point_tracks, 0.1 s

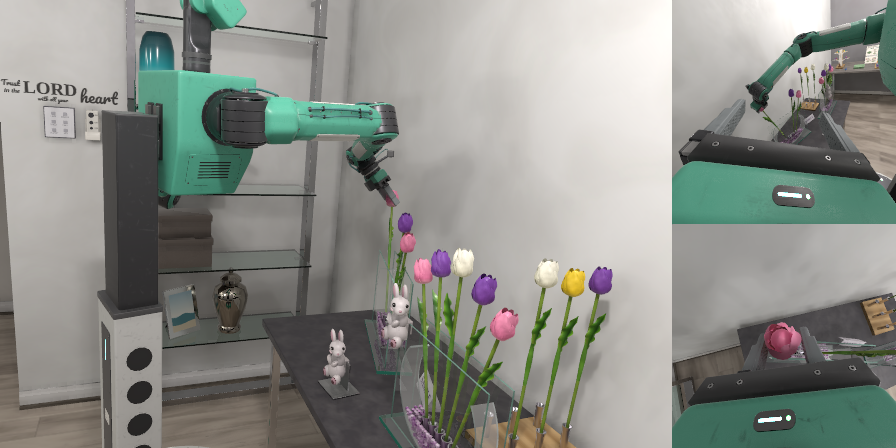R 201 -78 1803, 58 81 12, 24 -2 -97, 46. L -307 -387 1849, 81 26 -53, -58 52 -63, 110. Base. Camera 1528, 8 -97 -23
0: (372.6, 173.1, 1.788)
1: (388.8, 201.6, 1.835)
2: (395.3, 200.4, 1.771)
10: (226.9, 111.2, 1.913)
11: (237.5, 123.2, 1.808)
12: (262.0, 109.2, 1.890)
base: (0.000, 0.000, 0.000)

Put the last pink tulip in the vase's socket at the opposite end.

0: (372.4, 177.6, 1.788)
1: (389.0, 205.9, 1.831)
2: (394.9, 204.9, 1.773)
10: (226.9, 111.2, 1.912)
11: (237.6, 123.2, 1.808)
12: (262.1, 109.2, 1.890)
